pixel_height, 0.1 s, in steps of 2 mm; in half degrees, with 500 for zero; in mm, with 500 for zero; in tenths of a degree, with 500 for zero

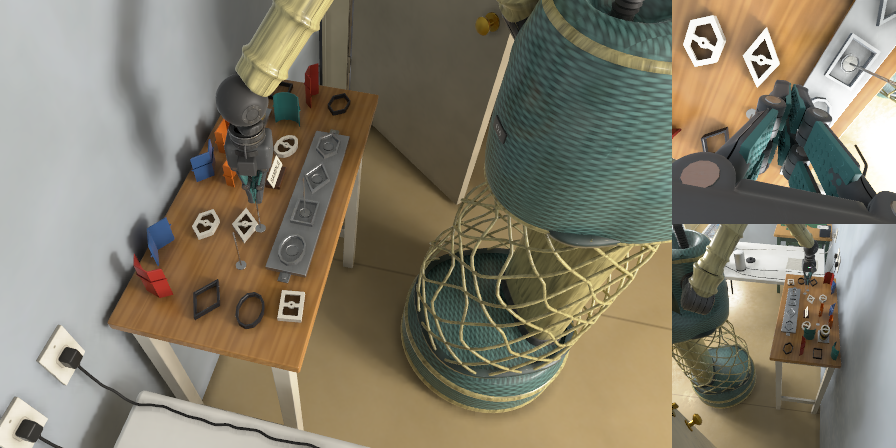R -151 821 699, -1 100 1, 100 1 -3, 2. Base. Camera 1811, 1 80 60, 100 -1 0

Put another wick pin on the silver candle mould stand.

R276197495500500499498 B500500500
